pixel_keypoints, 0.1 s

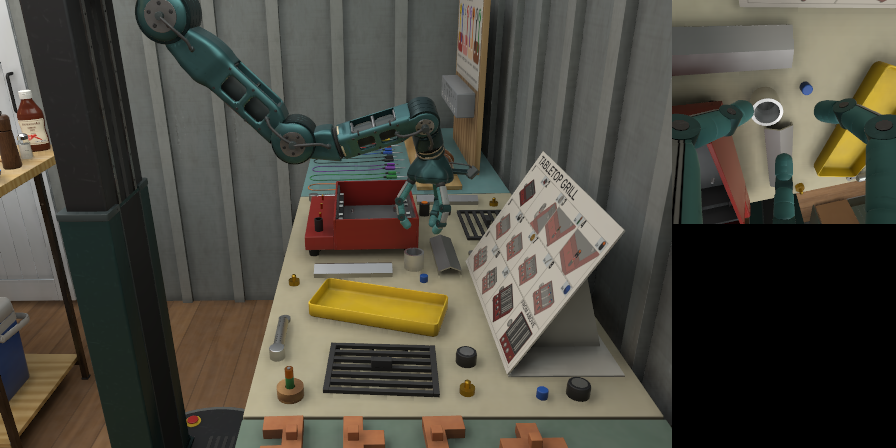R 198 -1 1304, -6 98 21, -54 14 -83, 63, tips 0 -40 153, 34 20 152, -34 20 153. Base. Camera 627, -3 -92 -39

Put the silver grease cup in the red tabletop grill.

R590426508592503507570508510i500500501m500500500
